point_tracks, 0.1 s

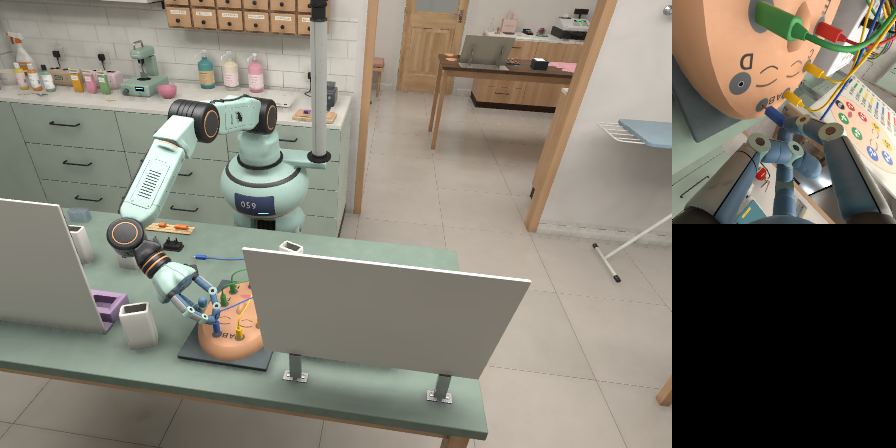R -270 204 905, 72 69 0, 51 -53 -68, 13, tips 0 28 103, 6 4 144, -6 5 144. Base. Camera 755, 4 -84 -54
0: (170.5, 278.6, 0.906)
1: (208.1, 319.7, 0.917)
2: (212.7, 313.9, 0.894)
3: (0.000, 0.028, 0.103)
4: (0.006, 0.004, 0.144)
5: (-0.006, 0.005, 0.144)
base: (0.000, 0.000, 0.000)

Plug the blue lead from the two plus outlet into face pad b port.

0: (170.3, 278.7, 0.907)
1: (208.8, 318.6, 0.913)
2: (211.6, 315.1, 0.900)
4: (-0.001, 0.002, 0.140)
5: (0.001, 0.003, 0.140)
